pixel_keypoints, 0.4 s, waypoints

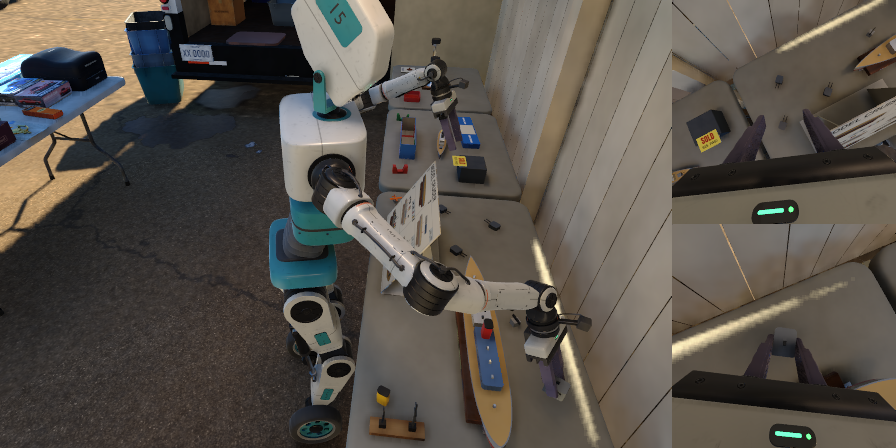R 531 390 1041, 32 89 32, -66 45 -60, 37. L 423 -290 1524, 36 84 40, -47 53 -70, 70. Base. Camera 1016, 0 -79 -61

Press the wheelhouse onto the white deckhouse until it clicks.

R705651516713689531716711531 L609329500 B500500500
